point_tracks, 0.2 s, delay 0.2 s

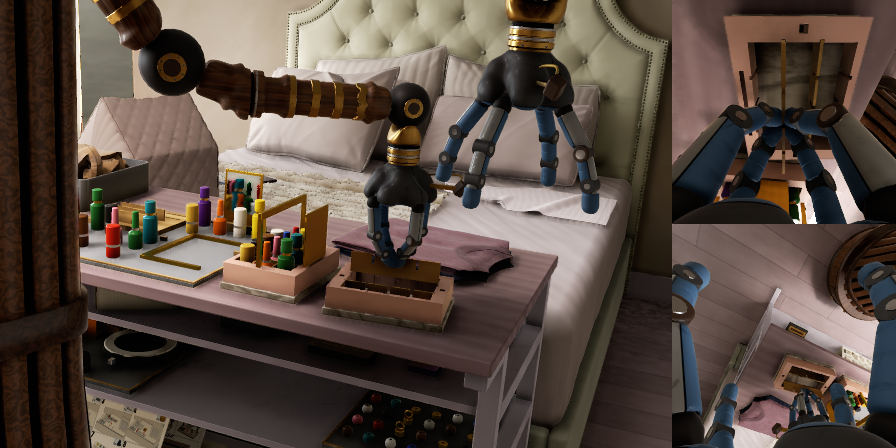R 240 -53 1121, -7 96 26, -77 -22 60, 195, tips 0 -110 179, 109 0 179, 0 109 179, -109 0 179. L 110 62 1538, -6 96 26, 50 25 -83, 3, tips 0 11 177, 11 -1 178, 1 -11 177, -10 1 178. Base. Camera 553, 6 -96 -26
0: (523.2, 95.2, 1.090)
1: (587.6, 199.7, 1.057)
2: (444.7, 169.7, 1.186)
3: (0.000, -0.110, 0.179)
4: (0.109, 0.000, 0.179)
5: (0.000, 0.109, 0.179)
6: (-0.109, 0.000, 0.179)
10: (399.4, 193.6, 1.507)
11: (397.6, 258.1, 1.529)
12: (390.8, 254.6, 1.547)
13: (0.000, 0.011, 0.177)
14: (0.011, -0.001, 0.178)
15: (0.001, -0.011, 0.177)
16: (-0.010, 0.001, 0.178)
base: (0.000, 0.000, 0.000)

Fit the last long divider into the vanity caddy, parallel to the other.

0: (523.1, 95.1, 1.090)
1: (587.5, 199.6, 1.057)
2: (444.6, 169.7, 1.186)
10: (399.1, 198.5, 1.510)
11: (396.9, 262.6, 1.532)
12: (391.0, 259.5, 1.549)
13: (0.001, -0.017, 0.156)
14: (-0.026, 0.014, 0.147)
15: (-0.009, 0.024, 0.149)
16: (0.031, -0.007, 0.141)
